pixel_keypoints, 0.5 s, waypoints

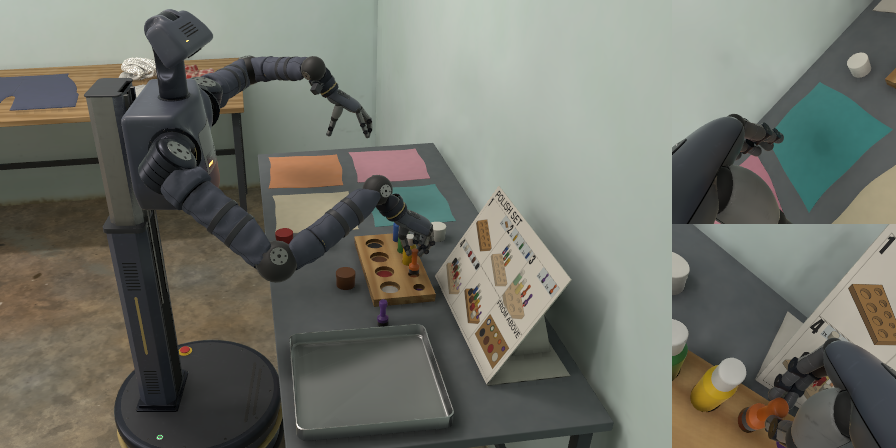R 206 70 1804, 1 86 50, 99 -8 11, 12, tips 15 32 124, 24 59 125, 6 59 125, -10 43 56, -22 42 51. L 38 -277 2117, 1 86 51, -100 -4 8, 96, tips 15 12 123, 21 -106 124, 4 -106 125, -13 -107 122, -28 -104 102. Base. Camera 1070, -1 -86 -50

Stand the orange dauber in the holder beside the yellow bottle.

R579484504573544504580544503t502513496i498493497m500494497r500500500l501499501 L511308500 B500500500
